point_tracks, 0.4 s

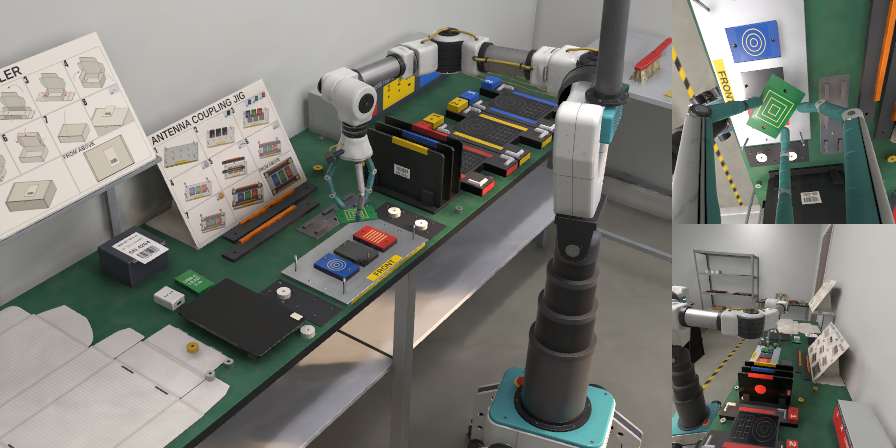R 42 -41 2362, 0 84 55, -25 -53 81, 53, tips 0 -43 199, 23 16 199, -23 15 199. Base. Camera 1368, 0 -84 -55
0: (353.2, 163.0, 2.296)
1: (356.5, 214.2, 2.332)
2: (348.6, 198.4, 2.391)
3: (0.000, -0.043, 0.199)
4: (0.023, 0.016, 0.199)
5: (-0.023, 0.015, 0.199)
base: (0.000, 0.000, 0.000)

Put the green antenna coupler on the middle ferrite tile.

0: (359.8, 181.3, 2.275)
1: (354.6, 230.7, 2.317)
2: (362.4, 218.2, 2.363)
3: (0.000, -0.039, 0.199)
4: (0.021, 0.012, 0.198)
5: (-0.021, 0.012, 0.198)
